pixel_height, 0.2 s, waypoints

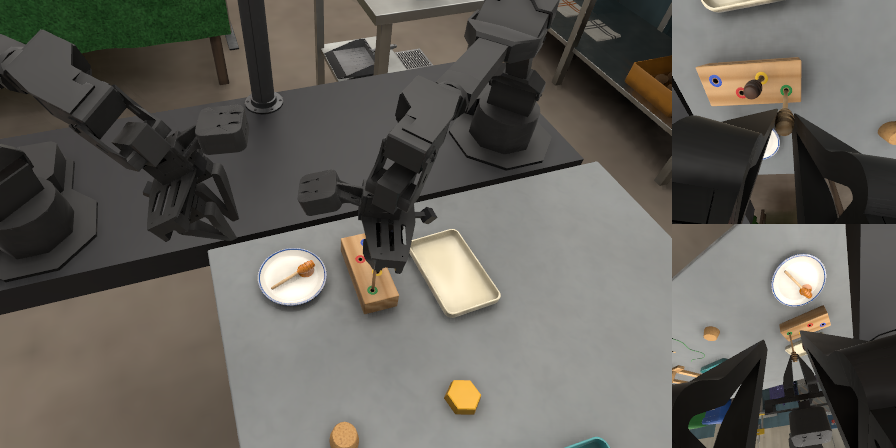R -130 459 388, 50 86 2, -4 0 100, 31. L 58 537 390, -11 99 0, -5 0 -100, 14. Camera 647, 0 76 65, 100 -1 0

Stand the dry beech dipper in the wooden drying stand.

R231222188500500500500 L374261105500500500491
